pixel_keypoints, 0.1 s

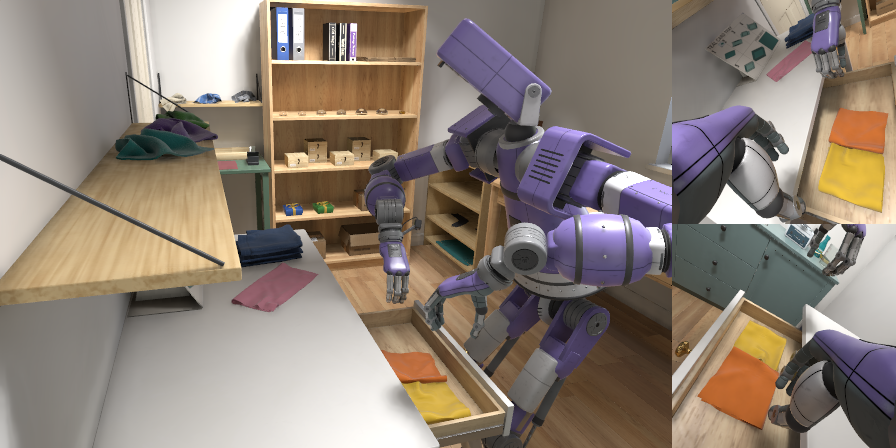R 161 186 1245, -2 94 33, 8 33 -94, 21, tips 15 29 124, 21 65 125, 4 65 125, -13 65 122. L 237 199 937, -2 94 34, 82 20 -53, 55, tips 15 -12 125, 21 -82 125, 4 -82 125, -13 -82 122. Base. Camera 1460, 2 -94 -33

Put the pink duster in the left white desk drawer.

R563541500559600497562609503t500500500i500500500r501499499 L626567500637658501602642498t500500500i500501500m500500500r500501500 B500472500
